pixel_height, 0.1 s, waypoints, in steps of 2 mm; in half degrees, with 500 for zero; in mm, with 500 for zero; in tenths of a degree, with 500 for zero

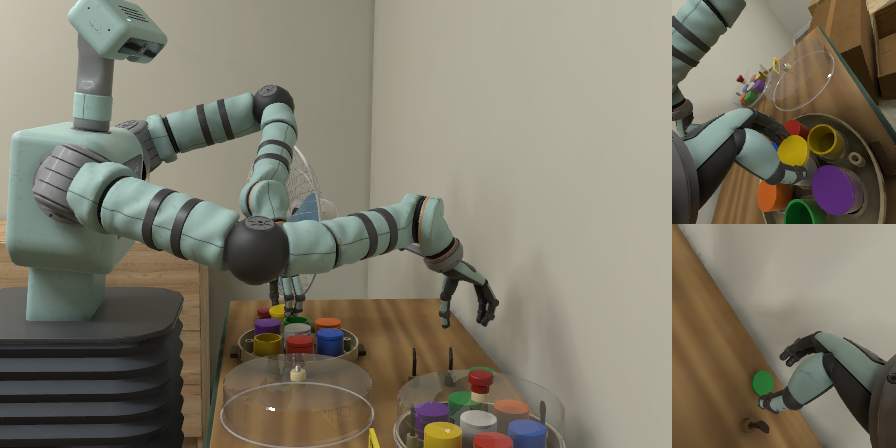R 221 379 1199, -1 100 0, 93 1 36, 54, tips 13 5 104, 18 72 105, 3 72 105. L -87 386 1278, 0 100 1, -53 0 85, 42, tips 12 -11 104, 18 -66 105, 3 -65 105. Base. Camera 1330, 0 18 98, 100 -2 0

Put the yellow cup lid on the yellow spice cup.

R474322474500509499501t500501500i500500500m500500500 L273312470500507500486t501486498i500509499m500506499 B501499500
